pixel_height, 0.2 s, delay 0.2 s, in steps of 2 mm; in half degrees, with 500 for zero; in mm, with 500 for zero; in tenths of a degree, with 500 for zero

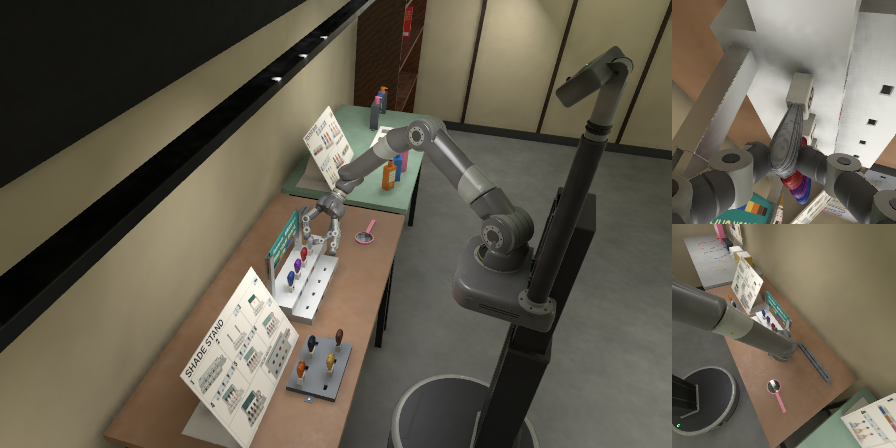R -58 1111 1471, -51 66 -55, 85 29 -43, 14, tips 0 -20 175, 30 94 176, 0 17 178, -30 95 176. Base. Camera 2100, 2 58 81, 100 -3 0

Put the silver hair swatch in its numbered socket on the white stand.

R312237494500500500486t500508497i500500500m500485494 B500500500
